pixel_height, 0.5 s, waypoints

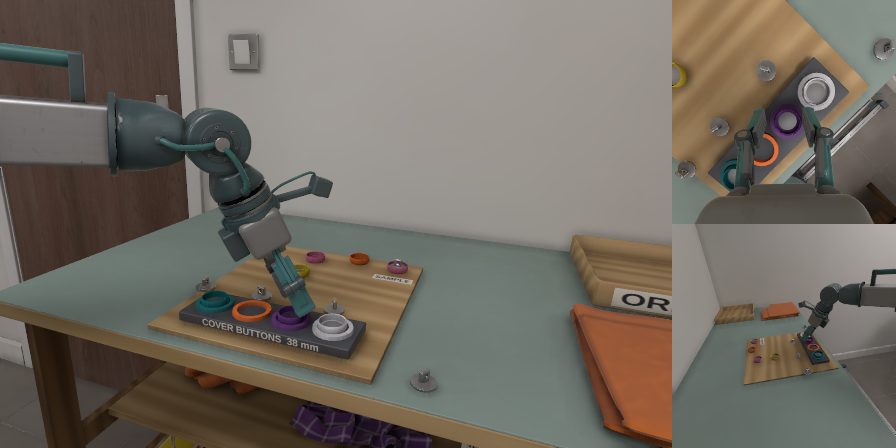R -47 260 538, 38 91 18, 42 0 -91, 48. Camera 320, 1 28 96, 100 -3 0

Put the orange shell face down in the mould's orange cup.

R348241070500482499500
